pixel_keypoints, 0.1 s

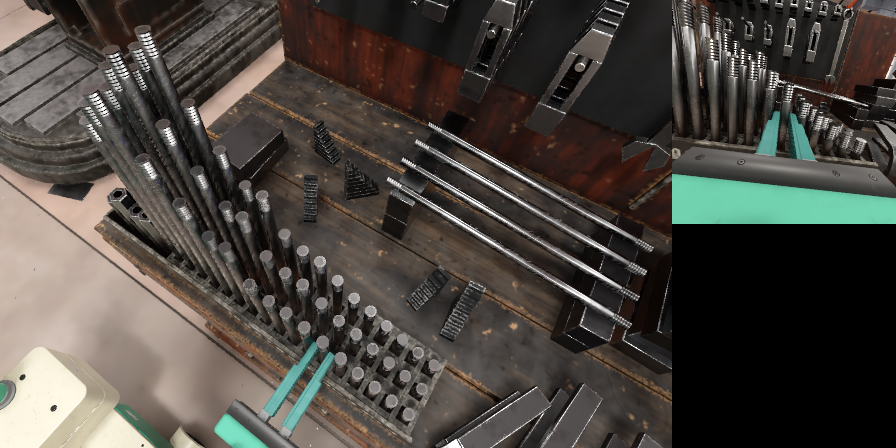R -24 205 586, 56 -72 41, 83 48 -27, 17. Camera 722, 0 -49 -87

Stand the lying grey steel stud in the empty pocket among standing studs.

R436805508478691503489702511
